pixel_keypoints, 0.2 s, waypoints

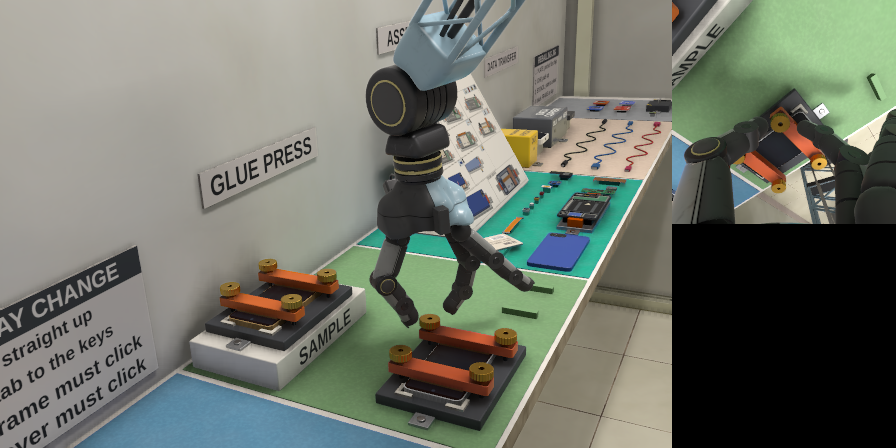R 126 105 928, 13 93 35, 95 -22 24, 37, tips 0 -33 177, 30 124 158, 0 27 178, -30 122 159. Base. Camera 1334, -7 -94 -34

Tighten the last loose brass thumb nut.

R588485495579620493613603498t500502499i500501499m500501500r500503497 B500500500
